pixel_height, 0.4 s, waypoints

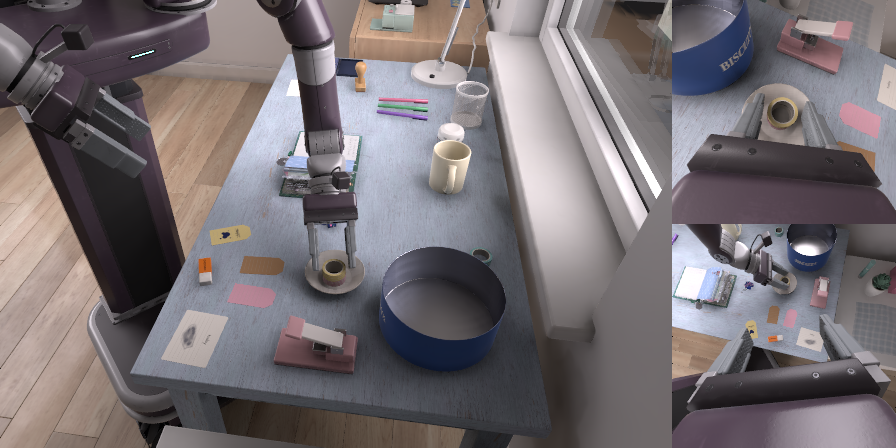R -271 390 590, 67 73 10, 23 -8 -97, 94. L 3 658 627, 8 66 -75, -99 0 -11, 53. Camera 706, 1 67 74, 100 -1 0

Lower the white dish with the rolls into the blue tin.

R135145315 L329242065499480516494
